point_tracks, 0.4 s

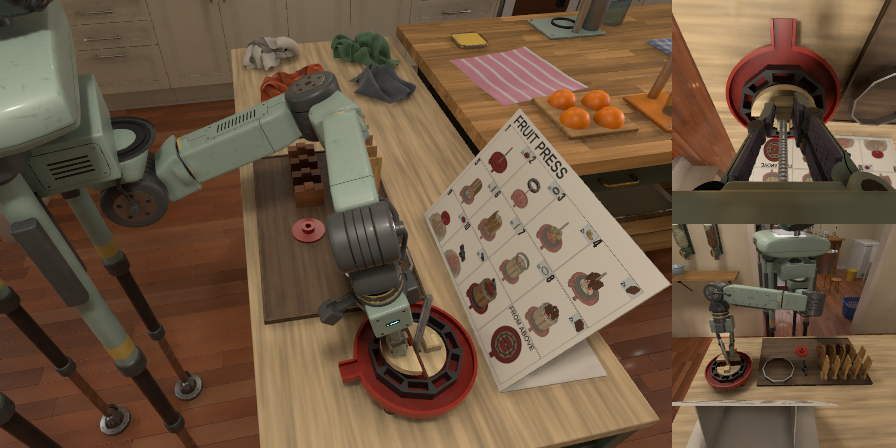R 89 170 659, 24 63 74, -25 -69 68, 22. Base. Camera 702, 0 -70 -71
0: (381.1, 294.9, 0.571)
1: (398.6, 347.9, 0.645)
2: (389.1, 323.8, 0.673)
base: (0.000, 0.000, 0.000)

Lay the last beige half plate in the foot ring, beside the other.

0: (382.7, 294.2, 0.572)
1: (397.8, 341.2, 0.653)
2: (393.4, 329.7, 0.667)
